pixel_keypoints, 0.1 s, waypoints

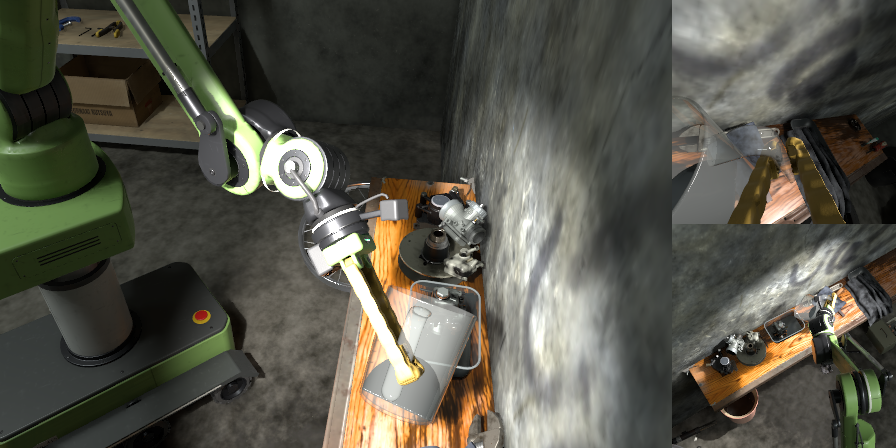R 79 160 579, 43 88 -21, -36 -5 -93, 5. Camera 691, 0 -77 -63

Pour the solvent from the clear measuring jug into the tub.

R527559511574699498570703507
